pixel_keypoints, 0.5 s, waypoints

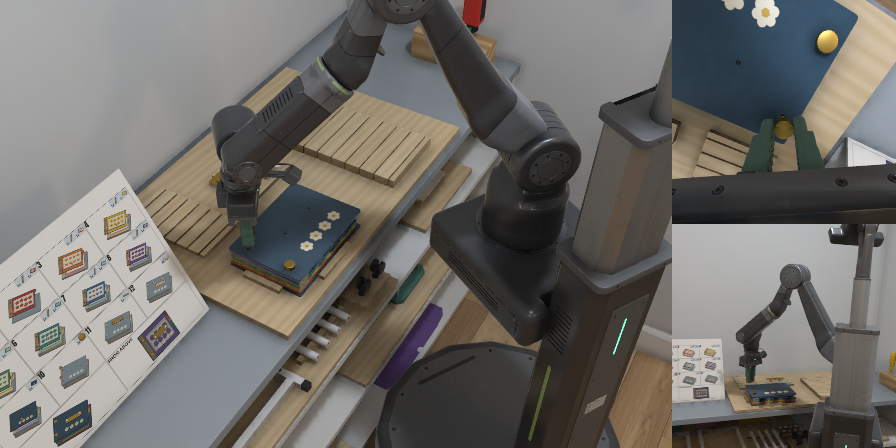R -156 18 1514, 1 72 70, 0 70 -72, 19. Base. Camera 1961, -1 -72 -69

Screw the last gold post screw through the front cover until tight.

R405450511412514509410534512 B500500500
